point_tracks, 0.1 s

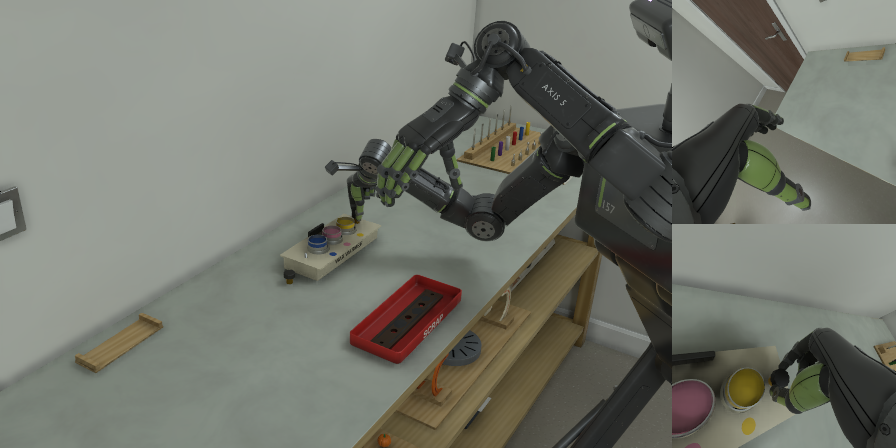R 52 -29 1830, -1 88 47, -23 -46 86, 11, tips 15 28 124, 16 65 125, 7 45 63, -10 42 56, -22 42 51. L 124 -54 1050, 0 89 46, 94 -15 29, 96, tips 15 12 123, 21 -106 124, 4 -106 125, -13 -107 122, -28 -104 102. Base. Camera 885, 0 -89 -46
0: (356.4, 168.3, 1.773)
1: (357.1, 214.3, 1.816)
2: (353.9, 208.8, 1.843)
3: (0.015, 0.028, 0.124)
4: (0.016, 0.065, 0.125)
5: (0.007, 0.045, 0.063)
6: (-0.010, 0.042, 0.056)
7: (-0.022, 0.042, 0.051)
10: (424.3, 107.2, 0.995)
11: (455.1, 180.9, 1.067)
12: (382.9, 191.6, 1.033)
13: (0.015, 0.012, 0.123)
14: (0.021, -0.106, 0.124)
15: (0.004, -0.106, 0.125)
16: (-0.013, -0.107, 0.122)
17: (-0.028, -0.104, 0.102)
base: (0.000, 0.000, 0.000)

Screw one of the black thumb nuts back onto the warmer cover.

0: (356.3, 168.1, 1.774)
1: (356.8, 214.2, 1.816)
2: (354.3, 208.2, 1.845)
3: (0.015, 0.026, 0.124)
4: (0.016, 0.068, 0.125)
5: (0.007, 0.044, 0.063)
6: (-0.010, 0.042, 0.057)
7: (-0.021, 0.041, 0.052)
10: (423.8, 107.4, 0.995)
11: (454.6, 181.0, 1.067)
12: (382.4, 191.6, 1.033)
